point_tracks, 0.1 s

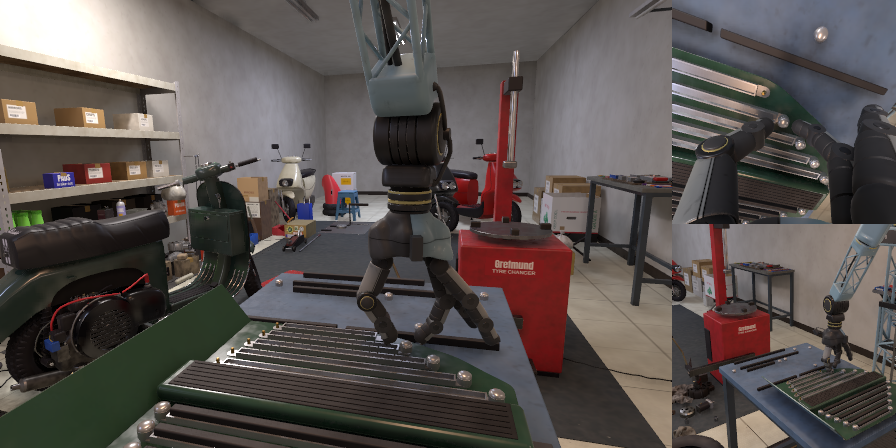R 104 153 589, 1 98 19, 100 -1 -1, 23, tips 0 -26 176, 30 108 171, 0 21 179, -30 111 167. Camera 1142, -2 -98 -18
0: (407.5, 248.2, 0.566)
1: (391.1, 327.9, 0.589)
2: (420.8, 327.6, 0.588)
3: (0.000, -0.026, 0.176)
4: (0.030, 0.108, 0.171)
5: (0.000, 0.021, 0.179)
6: (-0.030, 0.111, 0.167)

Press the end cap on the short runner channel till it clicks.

0: (414.1, 241.9, 0.565)
1: (398.1, 322.0, 0.587)
2: (426.7, 321.7, 0.587)
3: (0.000, -0.024, 0.176)
4: (0.030, 0.117, 0.164)
6: (-0.030, 0.120, 0.160)
